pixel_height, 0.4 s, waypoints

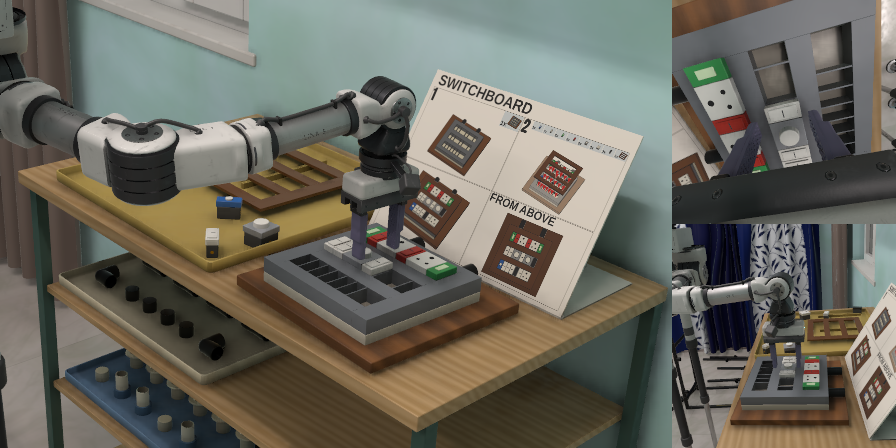R 93 717 1517, -1 100 1, -78 0 -62, 57. Base. Camera 818, 2 41 91, 100 -5 0

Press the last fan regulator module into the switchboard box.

R331215116499553500500 B500500500
